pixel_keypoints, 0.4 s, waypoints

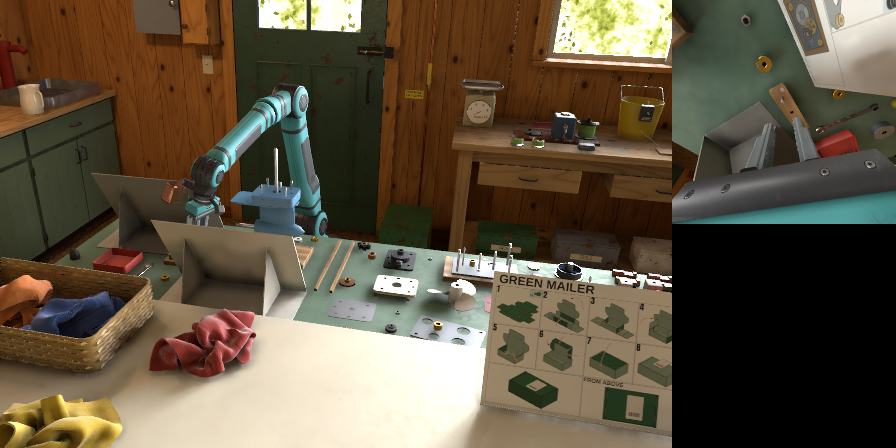R -450 25 1941, -24 84 49, -49 33 -80, 26. Base. Camera 967, 2 -91 -41

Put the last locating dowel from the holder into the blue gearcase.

R364489516364530516356539516 B500500500
